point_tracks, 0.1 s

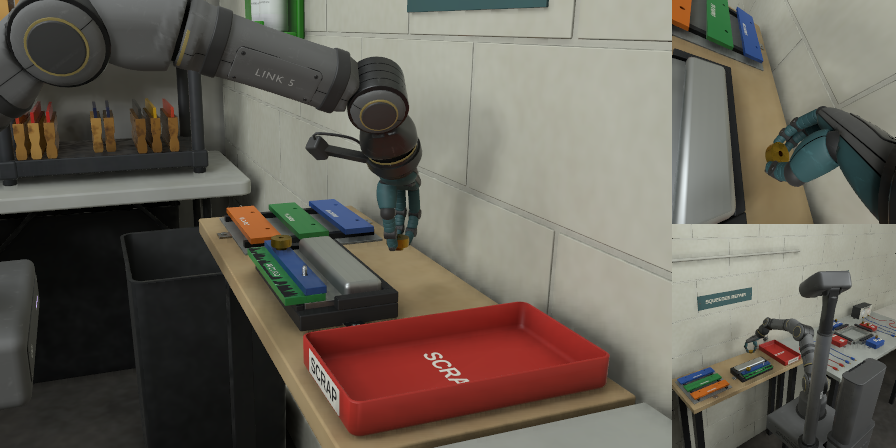R 78 18 887, -1 96 27, 46 -23 86, 19, tips 12 24 104, 19 56 105, 5 56 105. Base. Camera 342, 0 -96 -27
0: (399.9, 143.6, 0.855)
1: (390.2, 241.4, 0.870)
2: (402.2, 233.7, 0.904)
3: (0.012, 0.024, 0.104)
4: (0.019, 0.056, 0.105)
5: (0.005, 0.056, 0.105)
base: (0.000, 0.000, 0.000)

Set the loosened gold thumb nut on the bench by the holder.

0: (417.6, 157.6, 0.867)
1: (407.9, 251.5, 0.892)
2: (421.2, 247.5, 0.908)
3: (0.015, 0.044, 0.097)
4: (0.018, 0.045, 0.102)
5: (0.005, 0.046, 0.101)
